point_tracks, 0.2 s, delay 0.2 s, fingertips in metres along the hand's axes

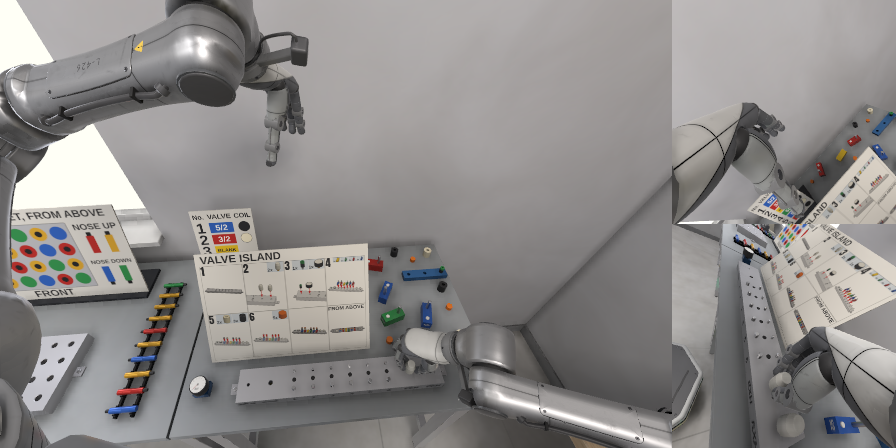R 181 345 670, 1 74 68, -84 -37 40, 16, tips 16 32 134, 27 63 136, 7 65 135, -11 44 63. L -87 -146 488, 0 73 68, -18 67 -72, 104, tips 9 10 133, 25 -112 135, 6 -113 135, -11 -113 131. Base. Head 11 43. Camera 768, 0 -73 -69
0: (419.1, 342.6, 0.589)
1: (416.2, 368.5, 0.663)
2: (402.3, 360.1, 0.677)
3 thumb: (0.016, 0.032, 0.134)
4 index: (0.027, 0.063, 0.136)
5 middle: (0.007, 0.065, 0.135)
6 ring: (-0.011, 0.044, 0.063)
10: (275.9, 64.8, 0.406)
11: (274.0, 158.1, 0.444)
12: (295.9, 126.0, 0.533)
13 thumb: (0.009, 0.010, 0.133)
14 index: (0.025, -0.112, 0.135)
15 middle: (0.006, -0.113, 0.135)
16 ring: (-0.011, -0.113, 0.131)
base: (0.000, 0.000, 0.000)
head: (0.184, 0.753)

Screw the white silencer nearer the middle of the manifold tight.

0: (419.8, 344.7, 0.585)
1: (410.5, 369.9, 0.660)
2: (407.9, 360.7, 0.675)
3 thumb: (0.019, 0.061, 0.122)
4 index: (0.023, 0.047, 0.129)
5 middle: (0.006, 0.051, 0.128)
6 ring: (-0.011, 0.045, 0.061)
10: (274.7, 64.7, 0.405)
11: (273.0, 158.4, 0.443)
12: (295.0, 126.0, 0.531)
